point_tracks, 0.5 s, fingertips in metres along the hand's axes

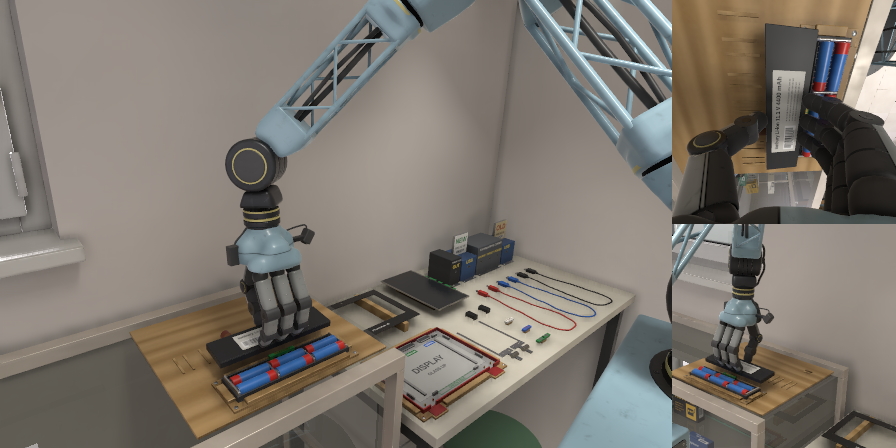R -115 171 776, 3 97 25, 62 18 -77, 43, tips 0 -35 175, 30 32 178, 0 32 178, -30 32 178. Camera 465, 1 -95 -31
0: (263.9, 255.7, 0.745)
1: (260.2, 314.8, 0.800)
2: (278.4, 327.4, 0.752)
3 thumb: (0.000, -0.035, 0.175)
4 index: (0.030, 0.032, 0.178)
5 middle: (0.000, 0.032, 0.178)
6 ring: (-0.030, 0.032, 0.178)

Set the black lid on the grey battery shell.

0: (275.0, 263.2, 0.723)
1: (276.2, 329.8, 0.759)
2: (291.6, 336.9, 0.721)
3 thumb: (0.000, -0.028, 0.173)
4 index: (0.030, 0.028, 0.177)
5 middle: (0.000, 0.027, 0.177)
6 ring: (-0.030, 0.027, 0.177)
